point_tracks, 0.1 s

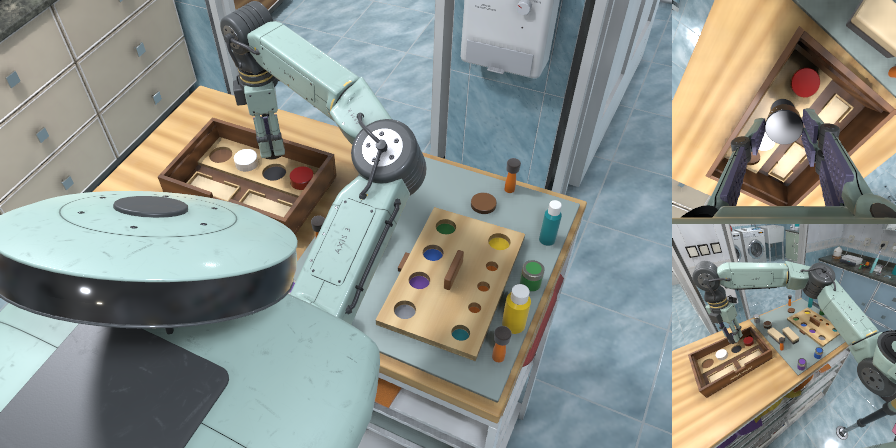R -126 -166 1332, 8 66 75, 13 74 -66, 46. Base. Camera 997, -8 -65 -75
0: (259.3, 87.4, 1.241)
1: (268.6, 126.0, 1.354)
2: (270.8, 148.7, 1.310)
base: (0.000, 0.000, 0.000)

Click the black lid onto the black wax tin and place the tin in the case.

0: (257.2, 90.2, 1.248)
1: (266.4, 129.8, 1.357)
2: (268.2, 149.3, 1.319)
